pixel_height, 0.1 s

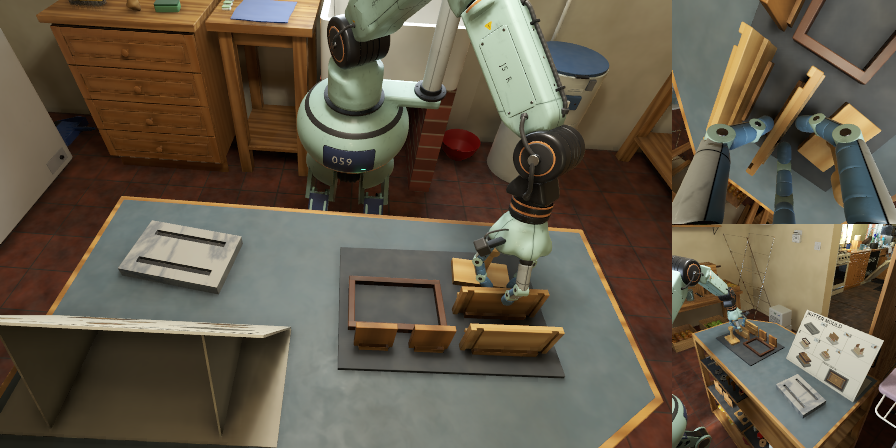R 313 581 393, -1 96 -27, 3 27 96, 31, tips 0 -22 147, 21 12 146, -20 12 146. Base. Camera 655, 3 73 68, 100 -3 0

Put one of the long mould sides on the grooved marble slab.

R502288075500500500491t500506500i496498500m504497500 B500500500
